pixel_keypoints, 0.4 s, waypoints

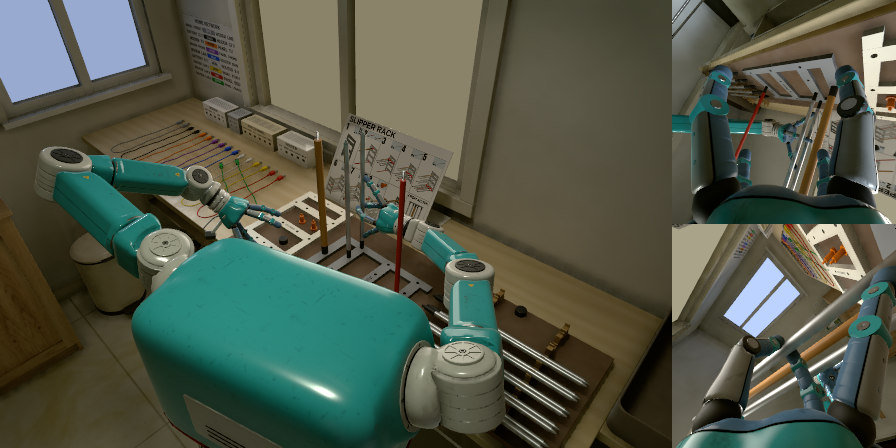R 73 -47 1322, -75 -38 54, -66 47 -58, 4, tips 0 -8 123, 96 0 109, 0 9 123, -98 0 107. L -185 26 1223, 76 59 27, -54 34 77, 126, tips 0 73 123, 73 0 123, 0 -73 123, -73 0 123. Base. Camera 946, -3 -80 -61

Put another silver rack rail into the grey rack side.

R560502503527475501523479505t500525481i493500506m500463465r506500505 Lt500500500i499500500m500500500r501500500 B500500500
